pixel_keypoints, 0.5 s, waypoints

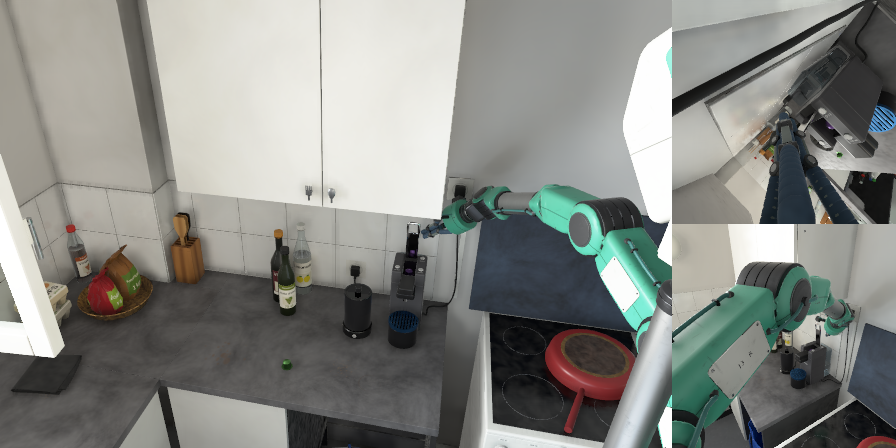R 310 33 1845, -51 33 79, 68 72 15, 2. Camera 1284, 0 -87 -50

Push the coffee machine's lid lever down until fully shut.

R602493505577507506579511505
